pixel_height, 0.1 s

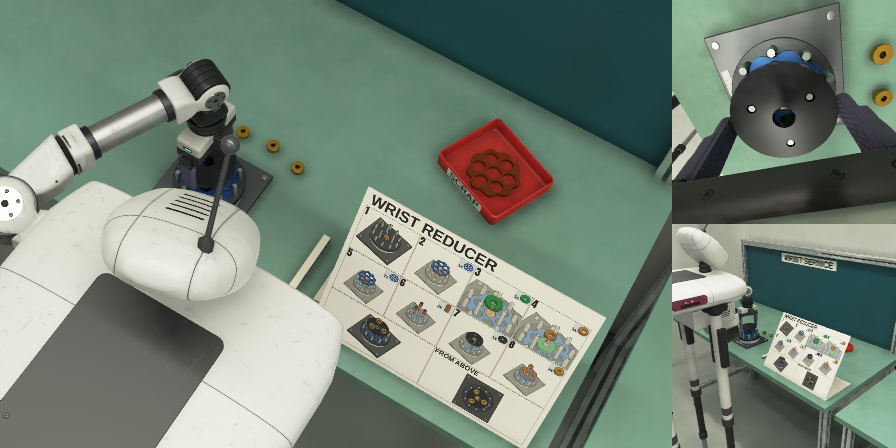R -100 1685 1035, 0 100 0, 51 0 86, 99. Base. Camera 1791, 7 88 48, 100 -7 0

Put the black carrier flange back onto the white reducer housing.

R207160101500500500490 B500500500
